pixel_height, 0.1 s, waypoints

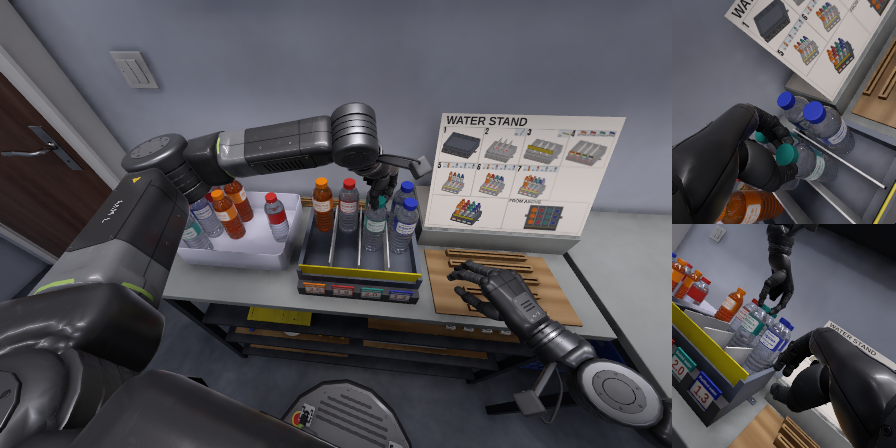R 243 435 225, -29 71 64, -29 -71 65, 16, tips 15 31 124, 24 62 126, 6 62 126, -10 40 66, -21 39 60. L 95 360 399, 0 100 0, -57 0 -82, 23, tips 14 -27 124, 23 -64 126, 6 -65 126, -10 -43 56, -22 -42 51. Base. Head 19 45. Camera 585, -1 74 67, 100 2 0

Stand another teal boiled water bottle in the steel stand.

R458283150499500500499t500500500i500500500m500500500r500499500l500500500 L379200224500499500502t500502500i500499500m500498500r500500500l501500500 B500499500 E498498
